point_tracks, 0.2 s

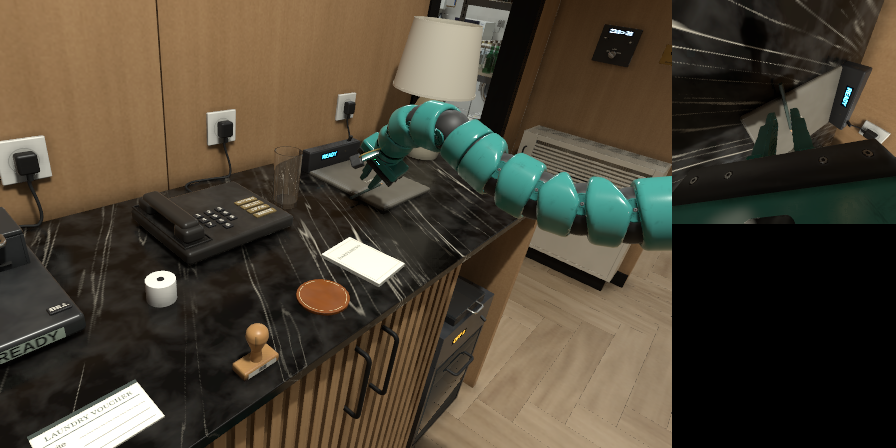R 80 -108 1098, -26 39 88, -63 -76 15, 19. Camera 506, 12 -87 -48
0: (385.8, 152.7, 0.992)
1: (373.1, 184.6, 1.096)
2: (362.8, 172.6, 1.101)

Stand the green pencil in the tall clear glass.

0: (372.1, 159.7, 1.001)
1: (366.4, 188.4, 1.109)
2: (356.4, 176.6, 1.116)
